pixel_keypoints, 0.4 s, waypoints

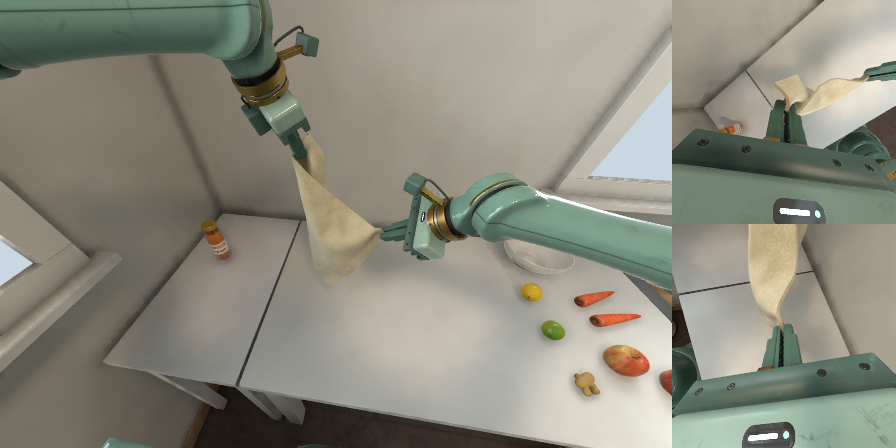R 108 21 467, -52 20 83, 30 -87 40, 3. L -70 -139 418, 20 38 90, 53 73 -42, 4. Base. Head 8 42. Camera 660, 0 -74 -67

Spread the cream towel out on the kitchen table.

R608481491557515501559496505 L432318543465401535459395528 B500500500 E501500
